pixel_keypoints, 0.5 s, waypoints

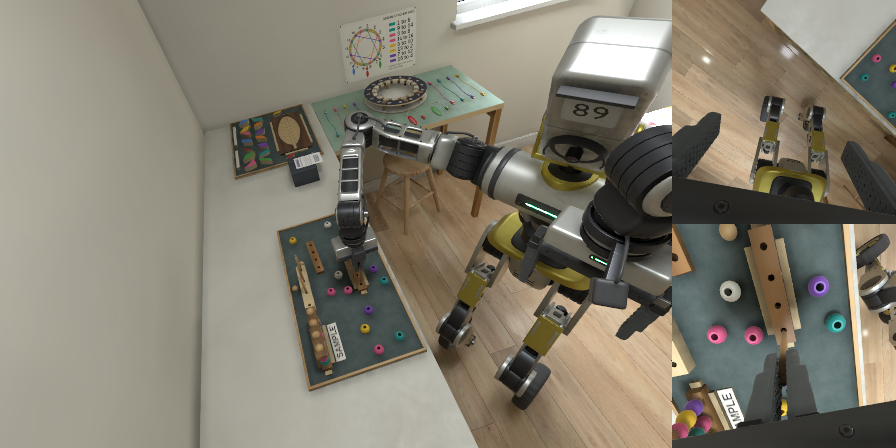R 63 118 943, 14 68 72, 95 -29 8, 7. L 308 97 435, 15 68 72, -67 -47 58, 110. Base. Camera 891, -15 -68 -72

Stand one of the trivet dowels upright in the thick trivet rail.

R517525510519567509525564508 L775520500 B500500500
